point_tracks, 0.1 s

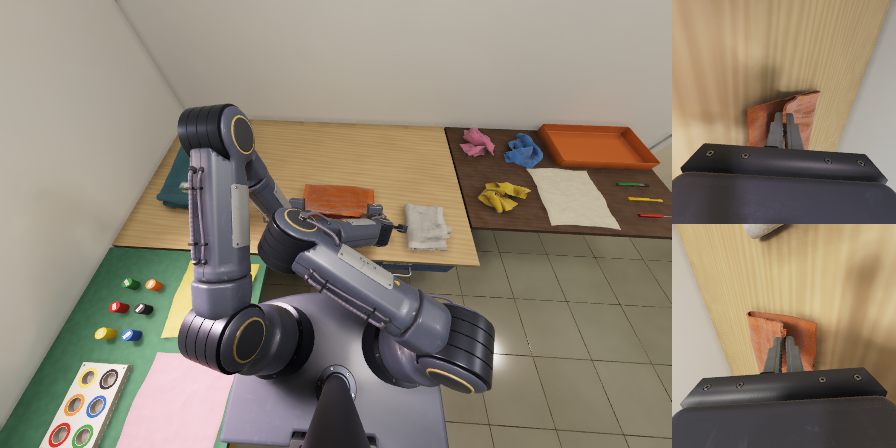R 130 -31 855, 4 -23 97, -5 97 24, 6. L -128 -54 868, 4 -24 97, 5 -97 -24, 3. Base. Head 3 60. Camera 1544, 0 -49 -87
0: (373.5, 222.0, 0.738)
1: (369.8, 211.3, 0.852)
2: (369.2, 218.0, 0.858)
10: (294.6, 215.4, 0.752)
11: (301.5, 206.0, 0.865)
12: (301.4, 211.9, 0.871)
base: (0.000, 0.000, 0.000)
head: (0.051, 1.052)

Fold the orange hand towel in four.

0: (373.6, 223.3, 0.739)
1: (369.9, 212.0, 0.852)
2: (369.3, 219.1, 0.859)
10: (294.5, 216.8, 0.753)
11: (301.4, 207.2, 0.867)
12: (301.3, 212.4, 0.872)
head: (0.054, 1.052)
